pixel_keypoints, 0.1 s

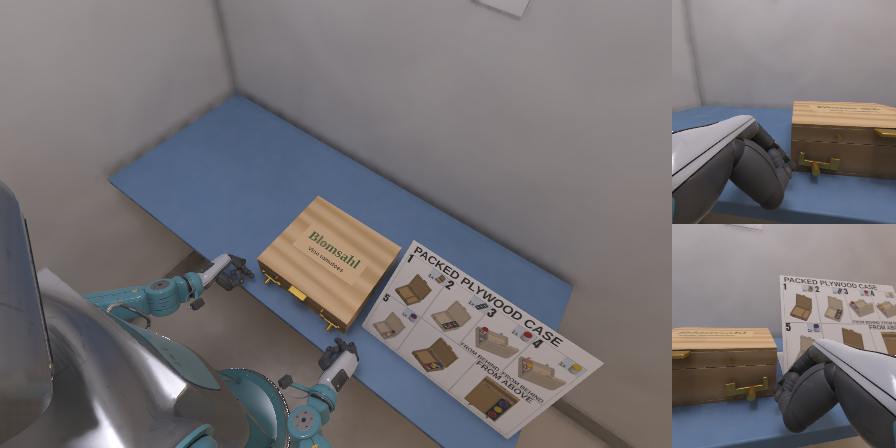R 3 298 860, -12 -25 96, 89 -46 -1, 0, tips 22 45 82, 17 49 125, 6 44 75. L -239 143 944, 70 36 61, -19 93 -32, 0, tips 21 -44 80, 17 -48 124, 6 -44 74. Base. Camera 922, 6 -54 -84

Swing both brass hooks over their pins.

R506715528496672524503666525t499499499i500500500m500500500 L380560518t499500501i500500500m500500500 B500500500
